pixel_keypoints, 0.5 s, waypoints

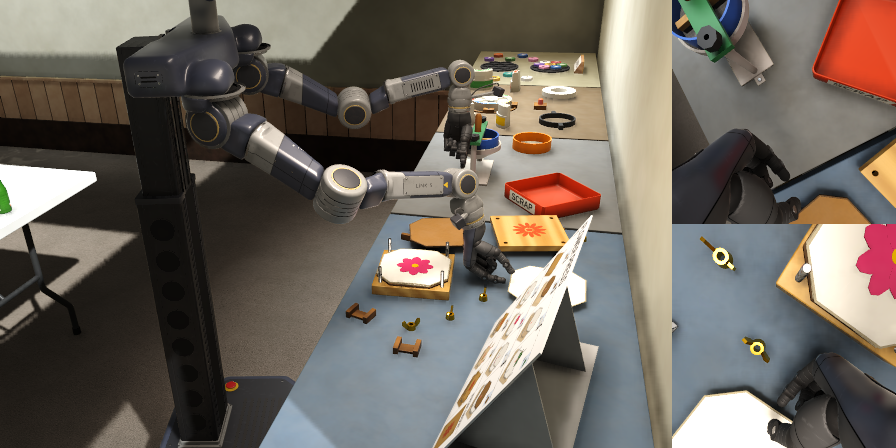R 383 114 1506, 82 57 -3, -47 70 54, 7, tips 15 31 125, 15 63 126, 6 44 74, -10 40 66, -21 39 60. L 349 -172 1824, -9 96 -27, -17 -28 -94, 10, tips 15 -29 124, 15 -65 125, 7 -43 74, -10 -40 66, -21 -39 59. Base. Camera 1658, -5 -90 -44

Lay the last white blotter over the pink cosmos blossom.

R631536499677576500672585498t500500500i500500500m500499499r500500500l500500499 L627346500625404502625407498t500501500i500500500m500500500r500500500l500500500 B500500500
